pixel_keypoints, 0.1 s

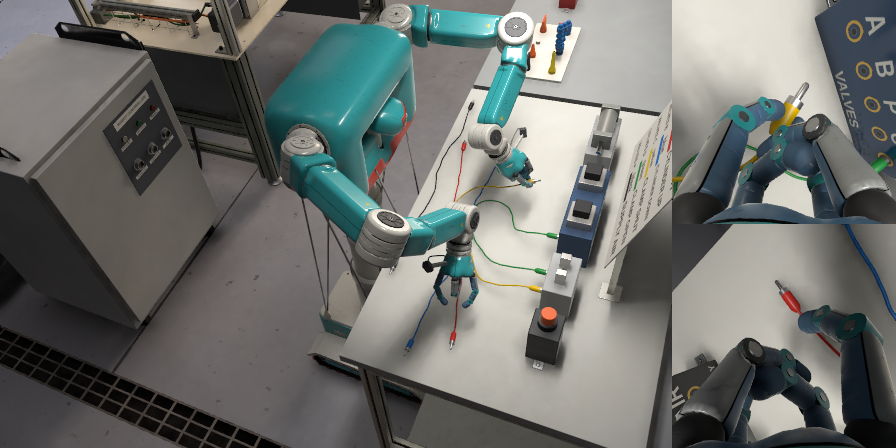R 290 189 1562, -1 95 30, 32 -28 91, 0, tips 0 16 98, 23 0 123, 0 -16 74, -23 0 123. L 532 -123 1783, 68 48 56, 74 -44 -51, 0, tips 0 -16 98, 8 0 124, 0 15 74, -13 0 126. Base. Camera 1437, -16 -64 -75

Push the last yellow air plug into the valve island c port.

R620545500t500508487i499500500m500498506r500500500 L666413491693450486687454487t500493487i484500490m500502505r516500492 B500500500
